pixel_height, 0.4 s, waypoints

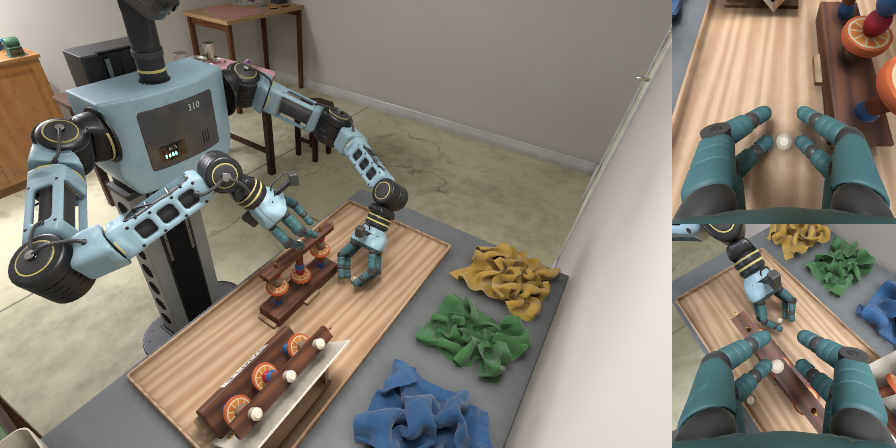R -55 533 631, 64 75 15, 23 0 -97, 27, tips 19 -21 131, 19 22 131, -19 21 131, -19 -22 131. L 58 703 664, -39 75 -53, -81 0 59, 25, tips 19 21 132, 19 -21 131, -19 -20 131, -19 21 131. Base. Camera 736, 2 63 78, 100 -2 0

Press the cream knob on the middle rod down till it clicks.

R304241189500500500499t500500500i500500500r500500500 L352276034500500500499t500500499i500500501m500500500r500500501 B500500500
